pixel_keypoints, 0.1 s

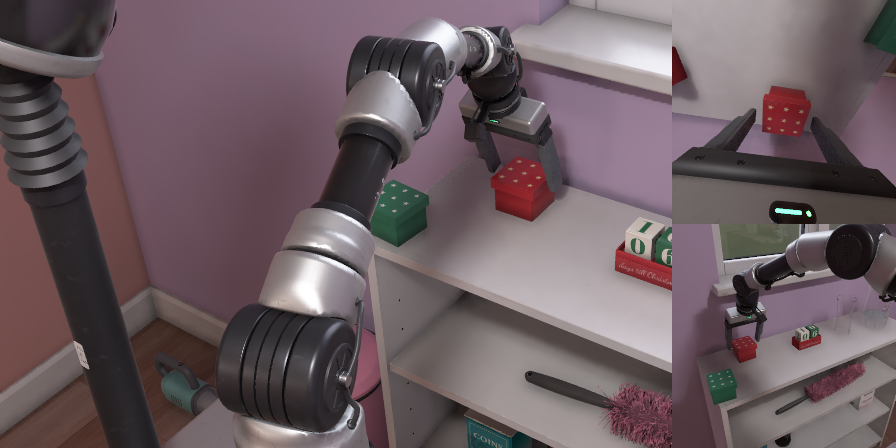R 299 -83 1786, 33 59 74, -76 -29 57, 102. Camera 1052, -11 -81 -57

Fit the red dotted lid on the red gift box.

R668328492
